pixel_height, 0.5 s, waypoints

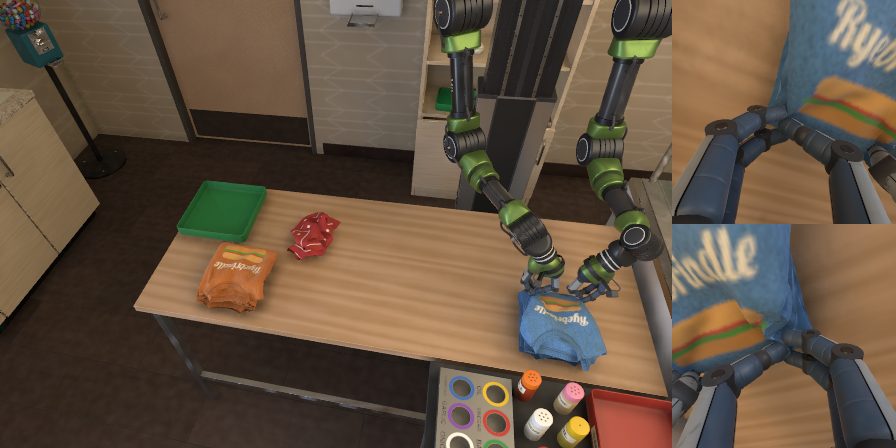R 517 1115 749, 3 100 -3, -88 4 48, 0, tips 0 -5 141, 12 6 143, -12 6 144. L 634 1115 724, -4 100 -1, -100 -4 -6, 0, tips 0 3 141, 12 -6 144, -12 0 142. Base. Camera 1190, -4 73 68, 100 6 0

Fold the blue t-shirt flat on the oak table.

R535289068502500500500t500520488i500484492m500483491 L579295069502500500500t500481488i500518491m500512493 B500500500
